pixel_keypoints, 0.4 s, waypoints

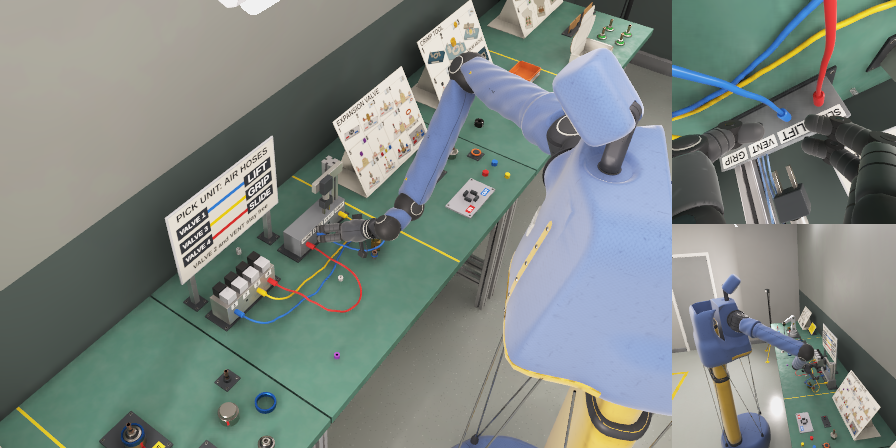R -20 28 2259, -65 7 76, -76 7 -65, 45, tips 0 -35 159, 15 33 160, -15 33 160. Camera 1699, 0 -70 -71

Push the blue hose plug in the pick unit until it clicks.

R538474455523494457507504453t500499500i500501500m500500500
